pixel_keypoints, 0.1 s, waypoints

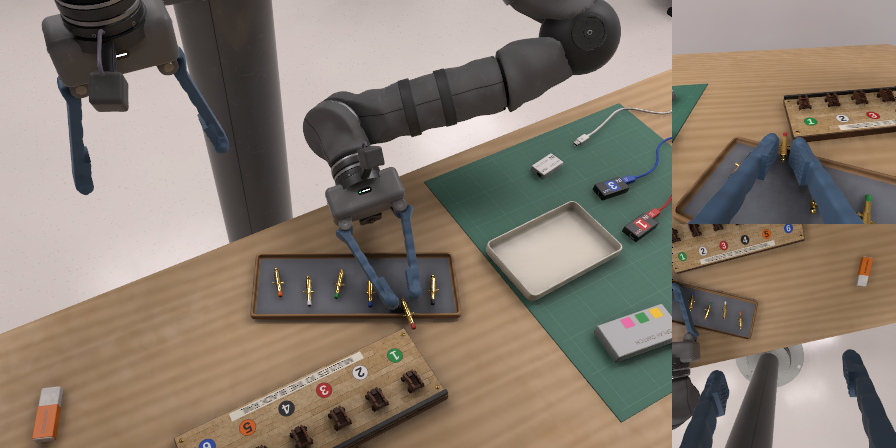R -187 -68 630, 1 62 78, -92 32 -24, 124. L 84 90 788, 32 90 -29, -94 33 -3, 13. Camera 697, -1 -62 -78

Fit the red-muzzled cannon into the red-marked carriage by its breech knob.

R284253500 L533477500557606501571599500
